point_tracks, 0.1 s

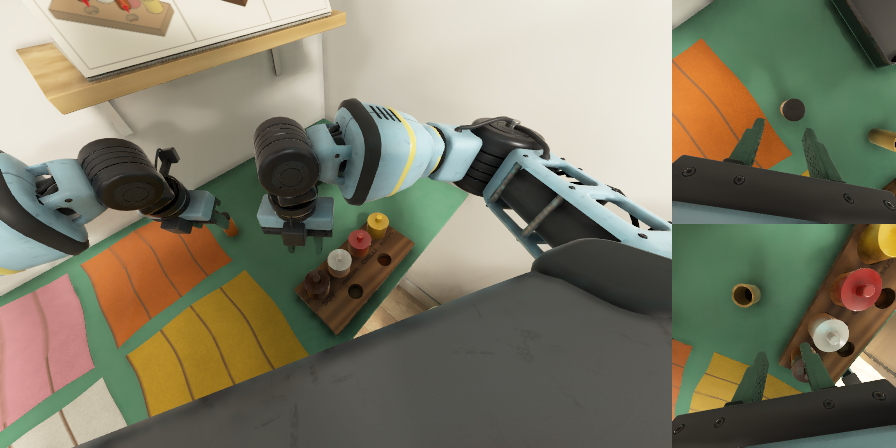R -60 44 434, 0 59 81, 100 5 -4, 42. L -274 -2 492, 2 30 95, 100 4 -3, 49. Base. Head -19 54. Camera 480, 0 -58 -81
0: (295.2, 205.2, 0.337)
1: (288.4, 244.9, 0.435)
2: (319.9, 246.6, 0.433)
10: (171.3, 200.8, 0.378)
11: (225.6, 222.8, 0.491)
12: (194.9, 221.7, 0.493)
base: (0.000, 0.000, 0.000)
head: (-0.330, 0.948)

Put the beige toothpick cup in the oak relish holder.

0: (287.3, 188.1, 0.361)
1: (282.1, 227.3, 0.462)
2: (313.0, 232.1, 0.455)
10: (171.2, 200.9, 0.378)
11: (225.6, 222.9, 0.491)
12: (194.9, 221.8, 0.493)
